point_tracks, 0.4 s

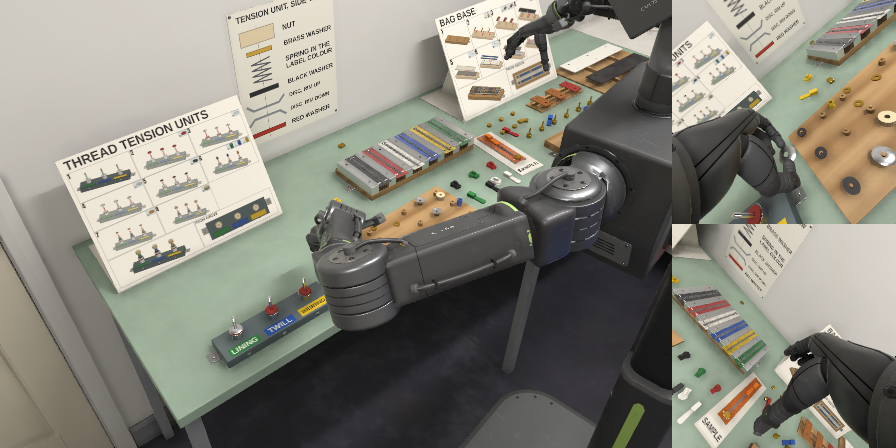R 446 -381 1394, 4 76 65, -72 -43 54, 81, tips 13 -10 103, 18 89 104, 3 90 105, -11 90 102, -24 88 86. L -1 63 1237, 16 70 70, 51 55 -66, 9, tips 14 -23 91, 15 -53 92, 6 -36 59, -8 -35 52, -18 -34 47. Base. Camera 933, -4 -76 -65
0: (534.9, 9.1, 1.316)
1: (545.5, 66.2, 1.367)
2: (506.9, 54.2, 1.421)
3: (0.013, -0.010, 0.103)
4: (0.018, 0.089, 0.104)
5: (0.003, 0.090, 0.105)
6: (-0.011, 0.090, 0.102)
7: (-0.024, 0.088, 0.086)
10: (324.6, 212.2, 1.153)
11: (338.0, 257.6, 1.227)
12: (330.7, 249.3, 1.246)
13: (0.014, -0.023, 0.091)
14: (0.015, -0.053, 0.092)
15: (0.006, -0.036, 0.059)
16: (-0.008, -0.035, 0.052)
17: (-0.018, -0.034, 0.047)
base: (0.000, 0.000, 0.000)

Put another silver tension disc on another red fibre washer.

0: (534.8, 9.1, 1.316)
1: (545.5, 66.2, 1.367)
2: (506.9, 54.2, 1.421)
10: (276.6, 234.8, 1.087)
11: (293.7, 279.9, 1.164)
12: (285.5, 272.7, 1.180)
13: (0.014, -0.024, 0.090)
14: (0.015, -0.051, 0.091)
17: (-0.017, -0.033, 0.047)
